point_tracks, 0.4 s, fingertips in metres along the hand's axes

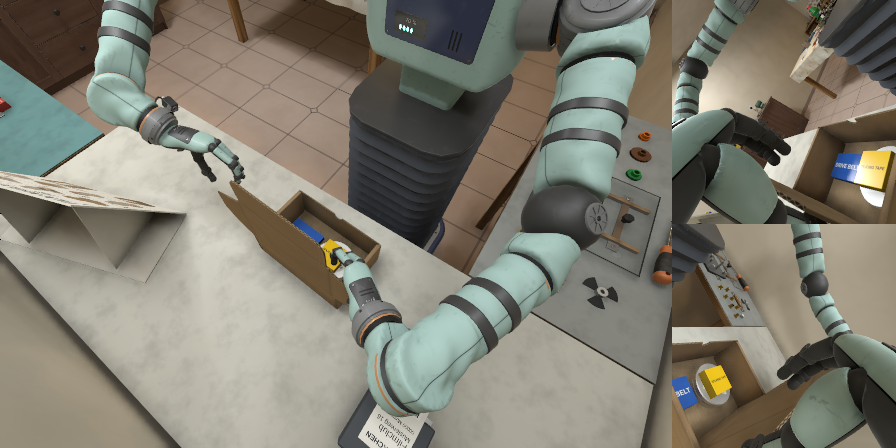R -208 -90 586, 31 69 66, 89 4 -46, 57, tips 13 5 105, 18 74 106, 4 74 105. L 16 94 516, -28 17 94, 26 96 -9, 57, tips 13 -4 105, 18 -74 105, 3 -74 105. Base. Camera 684, -2 -49 -87
0: (183.3, 116.6, 0.508)
1: (209.4, 175.6, 0.604)
2: (239.1, 174.1, 0.569)
3 thumb: (0.013, 0.005, 0.105)
4 index: (0.018, 0.074, 0.106)
5 middle: (0.004, 0.074, 0.105)
10: (373.7, 280.2, 0.402)
11: (350.9, 302.9, 0.512)
12: (338.5, 257.0, 0.519)
13 thumb: (0.013, -0.004, 0.105)
14 index: (0.018, -0.074, 0.105)
15 middle: (0.003, -0.074, 0.105)
base: (0.000, 0.000, 0.000)

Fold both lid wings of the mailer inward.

0: (187.4, 143.0, 0.515)
1: (216.1, 197.7, 0.610)
2: (247.6, 191.0, 0.579)
3 thumb: (0.013, 0.004, 0.105)
4 index: (0.018, 0.074, 0.105)
5 middle: (0.004, 0.075, 0.105)
10: (374.4, 281.9, 0.402)
11: (351.5, 304.2, 0.512)
12: (339.0, 258.3, 0.519)
13 thumb: (0.013, -0.005, 0.105)
14 index: (0.018, -0.075, 0.105)
